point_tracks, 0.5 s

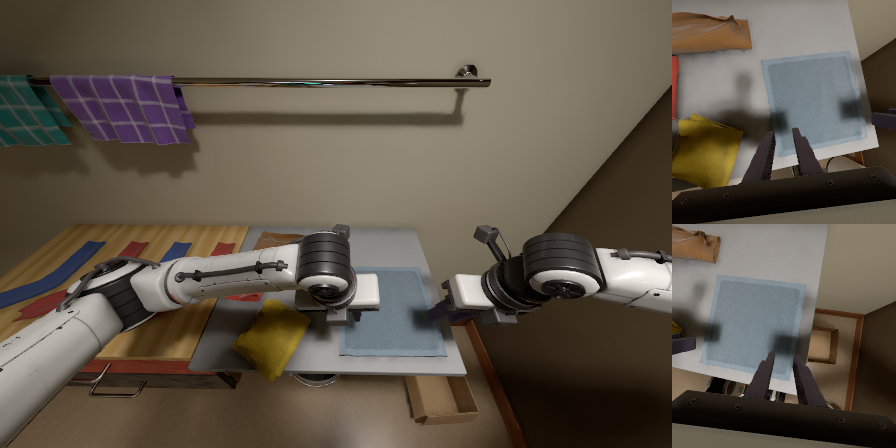R 228 195 476, -14 57 81, 99 9 10, 33. L 23 193 477, 14 57 81, 99 -7 -12, 32. Base. Head 0 42. Camera 1304, 0 -74 -67
0: (479.8, 298.0, 0.378)
1: (430.5, 314.0, 0.473)
2: (454.1, 315.2, 0.479)
10: (338.6, 296.9, 0.380)
11: (358.1, 313.4, 0.474)
12: (333.9, 314.1, 0.480)
base: (0.000, 0.000, 0.000)
head: (0.002, 0.733)

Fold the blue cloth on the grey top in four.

0: (471.4, 278.7, 0.401)
1: (426.9, 299.0, 0.495)
2: (449.7, 300.2, 0.500)
10: (340.0, 276.9, 0.404)
11: (357.7, 298.1, 0.496)
12: (334.6, 298.8, 0.502)
